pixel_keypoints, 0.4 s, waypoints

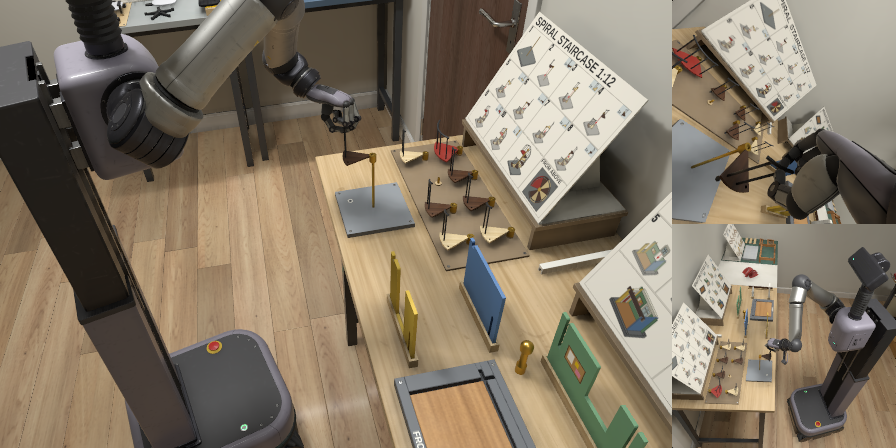R 20 -188 1155, 22 89 41, 93 -7 -36, 0, tips 14 32 90, 16 43 92, 5 38 52, -9 37 47. Base. Camera 856, -5 -74 -67

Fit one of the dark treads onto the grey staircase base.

R499329556504409554515408550t500505497i501496497m500500500r500500500 B500500500
